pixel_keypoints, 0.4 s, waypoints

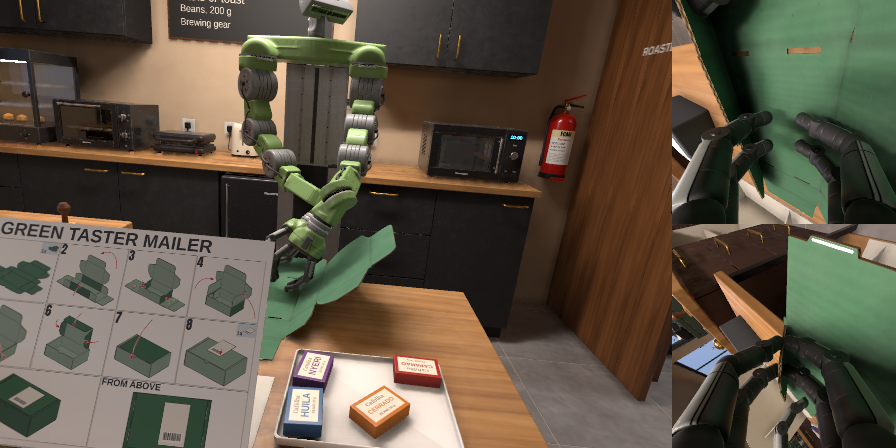R -193 97 1162, -70 60 -38, 59 79 17, 0, tips 18 -7 146, 18 6 146, -18 3 145, -18 -10 146. L -133 142 1027, -55 83 7, 83 56 -2, 25, tips 18 20 146, 18 -21 147, -18 -20 146, -18 21 147. Base. Camera 1243, 8 -96 -28

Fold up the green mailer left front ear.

R467517501432547500436556500t500521488i500469480m500475484r500532481 L471531507457600506435578507t500521505i500499500m500501500r500500500 B501500500
